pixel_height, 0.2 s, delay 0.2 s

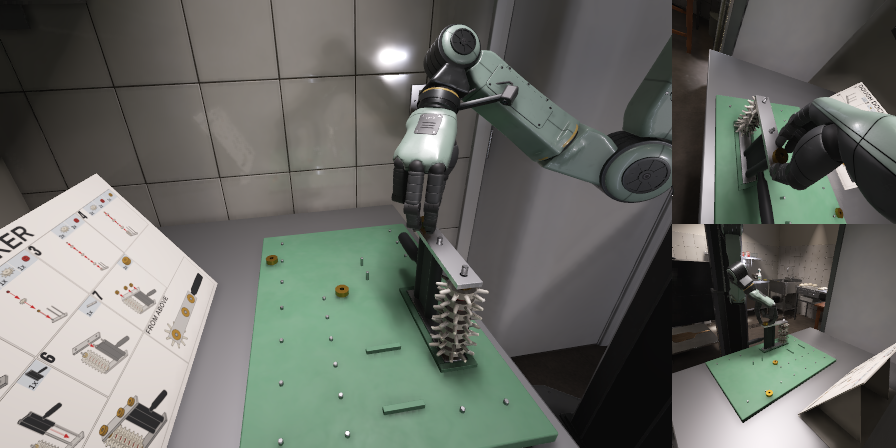R 142 230 463, 0 100 0, -51 0 -86, 29, tips 19 32 149, 30 80 150, 8 80 150, -13 49 80. Base. Camera 422, -2 46 89, 100 4 0

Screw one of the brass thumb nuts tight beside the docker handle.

R427215192500502500489t500506500i500496500m500493500r500500499 B500500500
